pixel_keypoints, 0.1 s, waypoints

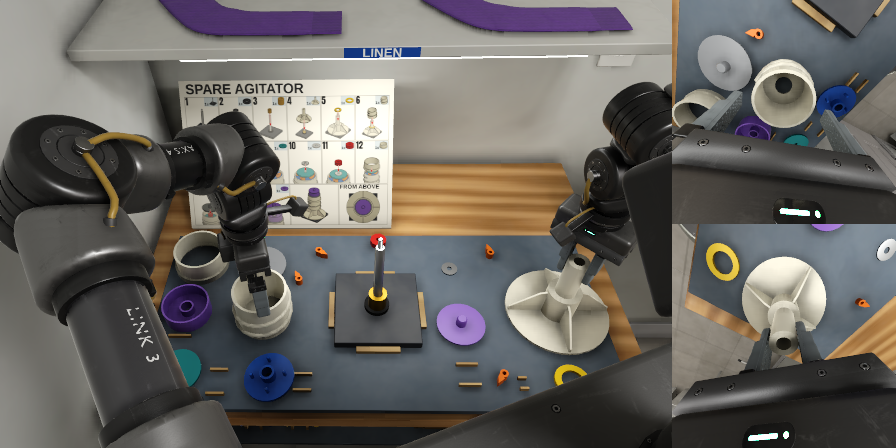R 389 72 854, 3 69 73, -70 -51 51, 33. L -130 94 872, 2 69 72, 25 70 -67, 110. Base. Camera 814, -2 -69 -73

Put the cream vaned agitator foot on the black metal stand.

R767460464753553471729532465 L410509500 B500500500
